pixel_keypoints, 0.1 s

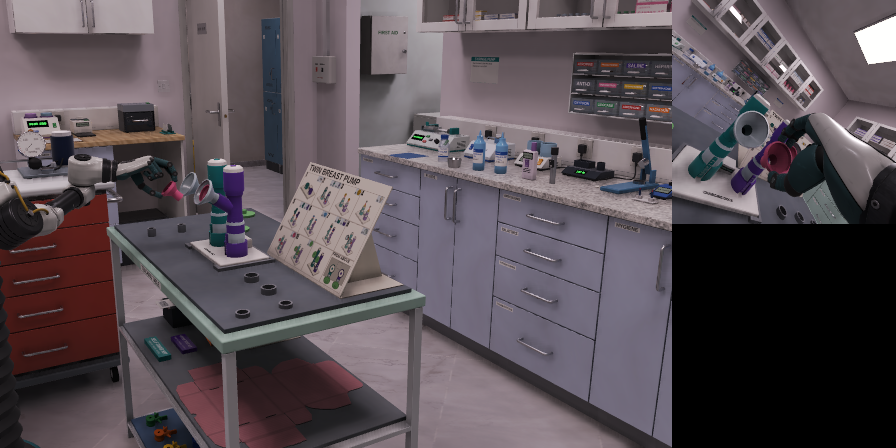R -475 -107 1878, 70 62 35, 64 -77 7, 45, tips 16 16 124, 24 76 125, 6 76 125, -11 43 56, -22 42 51. Base. Camera 613, 0 -97 -26

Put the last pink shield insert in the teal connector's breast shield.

R293395512325441512335419511t501513498i499494499m500494499r501499500l501499501
